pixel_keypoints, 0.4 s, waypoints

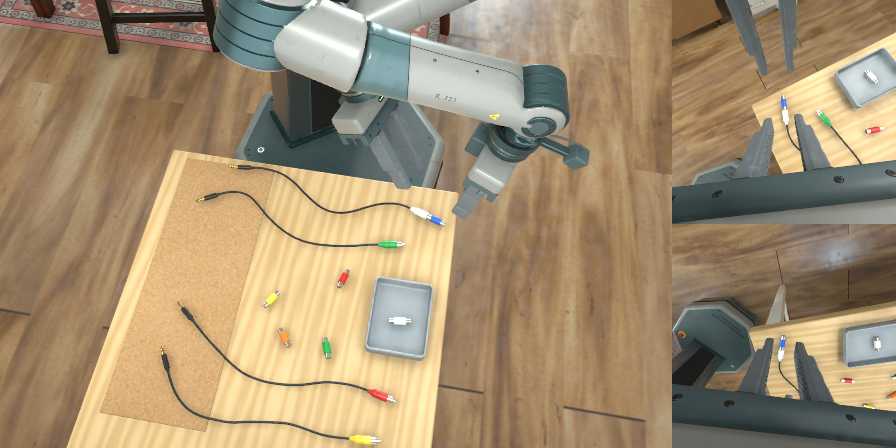R 200 -36 1101, -16 43 89, -50 74 -45, 31. L 111 -81 1124, 43 66 62, -49 75 -45, 31. Camera 1026, 1 -51 -86

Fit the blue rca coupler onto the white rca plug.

R670391474646435477633472476 L534312480558419482572384482
